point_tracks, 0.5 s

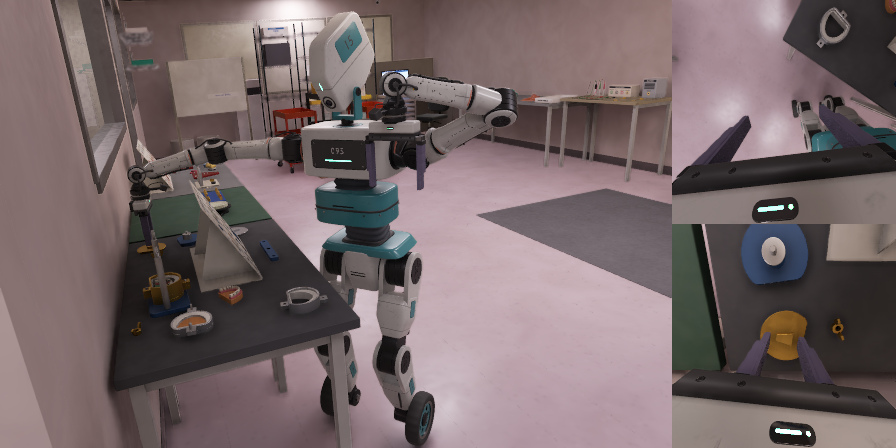R -712 62 1861, 7 95 32, 22 29 -93, 50. L 163 -111 1316, 7 95 32, -86 -10 50, 128. Base. Camera 1498, -7 -95 -32
0: (143.0, 209.2, 1.822)
1: (150.4, 236.1, 1.893)
2: (148.0, 242.1, 1.828)
10: (393.6, 137.9, 1.278)
11: (370.6, 180.6, 1.353)
12: (420.9, 183.9, 1.279)
base: (0.000, 0.000, 0.000)

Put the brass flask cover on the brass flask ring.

0: (143.8, 213.5, 1.828)
1: (151.2, 240.2, 1.898)
2: (148.8, 246.3, 1.833)
10: (393.4, 137.8, 1.278)
11: (370.5, 180.5, 1.353)
12: (420.8, 183.8, 1.279)
